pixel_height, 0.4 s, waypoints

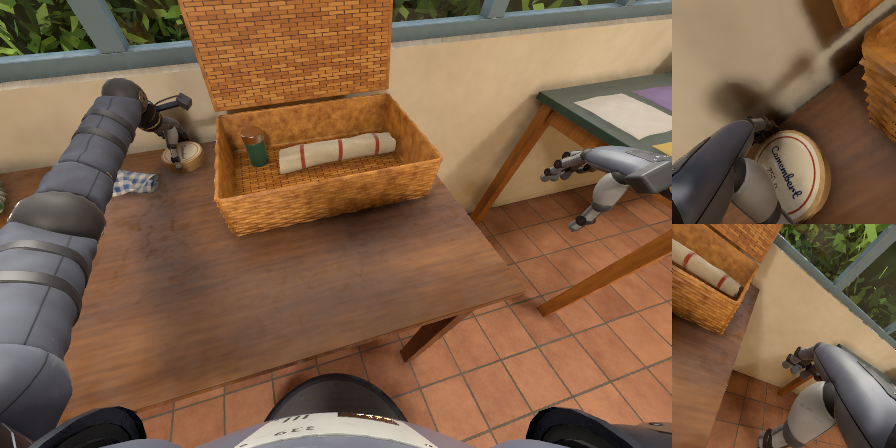R 391 319 304, 0 98 17, -3 -17 98, 85, tips 15 -3 124, 21 97 125, 4 97 125, -13 97 121, -28 97 106. L -440 458 612, 2 100 -10, 26 -10 -96, 96, tips 15 23 117, 21 -117 117, 4 -117 119, -13 -117 115, -28 -114 95. Base. Head 0 52. Camera 484, 0 79 62, 100 0 0

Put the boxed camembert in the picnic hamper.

R562198165i500501500m500500500r500500500l500499500 L183154023499500499500t500500500i500500500m500500500r500500501l500500500 B500500500
